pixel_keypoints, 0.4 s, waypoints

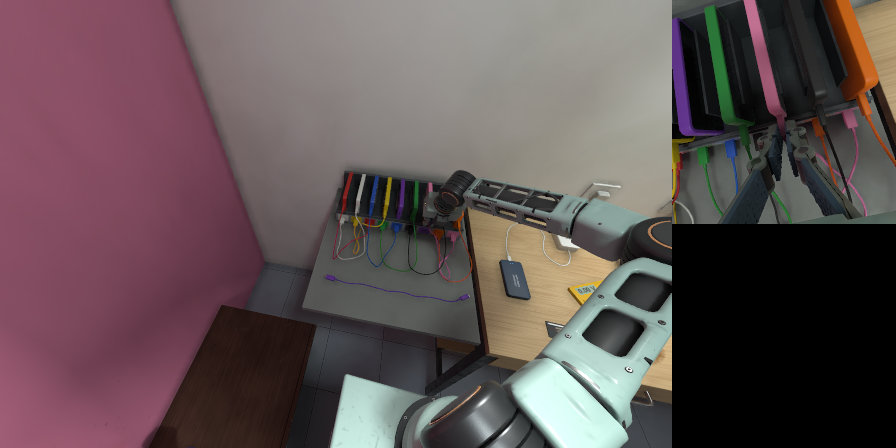R 318 -9 914, 9 27 96, 98 16 -13, 7. Base. Camera 786, 0 -65 -76

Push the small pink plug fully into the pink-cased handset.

R602478500590494499595495501 B500500500
